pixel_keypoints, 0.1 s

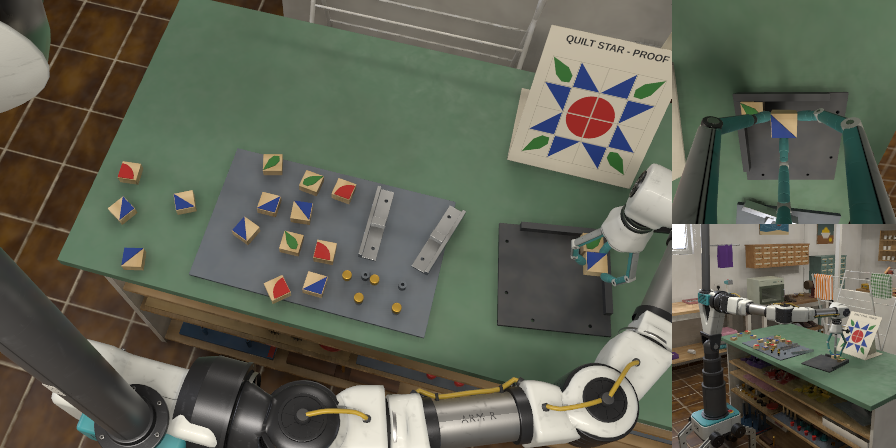R 498 73 1351, 0 41 91, -59 74 -33, 41, tips 0 -28 200, 24 14 200, -21 12 199. Base. Camera 1333, 0 -41 -91

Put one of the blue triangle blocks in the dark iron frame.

R776526515760549512749576515t500511497i489489496m508494497
